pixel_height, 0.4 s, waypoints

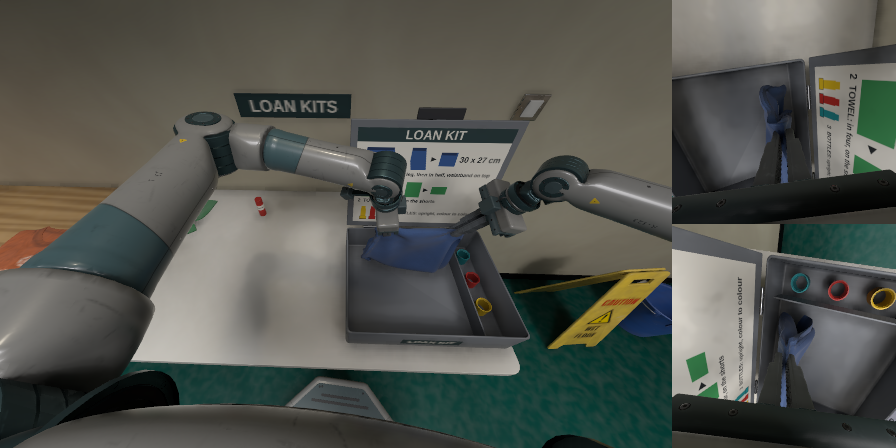R 346 502 411, -29 92 26, -2 27 -96, 7. L 145 502 413, 21 94 26, 2 -27 96, 8. Base. Head 7 49. Camera 711, 0 75 66, 100 0 0

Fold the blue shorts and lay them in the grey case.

R455246176495500500499 L385246176495500500496 B500500500 E500500
